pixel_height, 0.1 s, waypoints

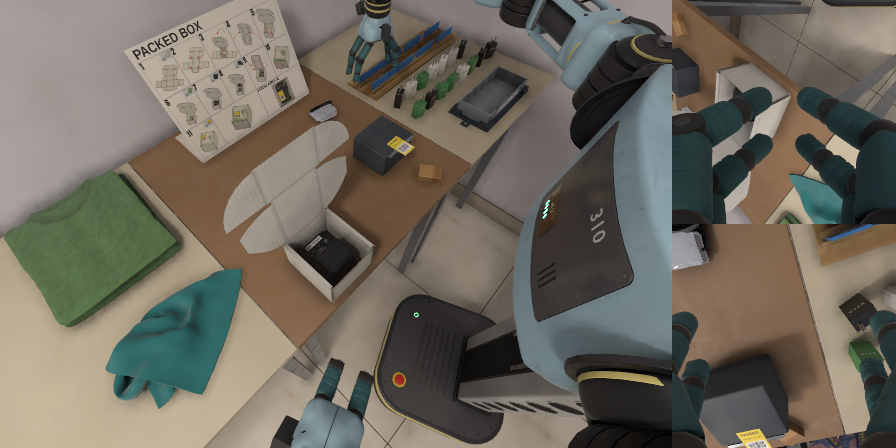R 89 502 797, -1 100 0, 88 0 48, 110, tips 19 -63 131, 19 63 131, -19 64 131, -19 -63 131. L 3 452 19, 24 77 59, -29 63 -72, 15, tips 19 16 131, 19 -15 131, -19 -16 131, -19 16 131. Base. Camera 654, -2 86 51, 100 2 0

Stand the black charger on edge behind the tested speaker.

R371065150500499499499m500500500r500500500 L343382201500500500500t500500500i500500500m500500500r500500500 B571475577
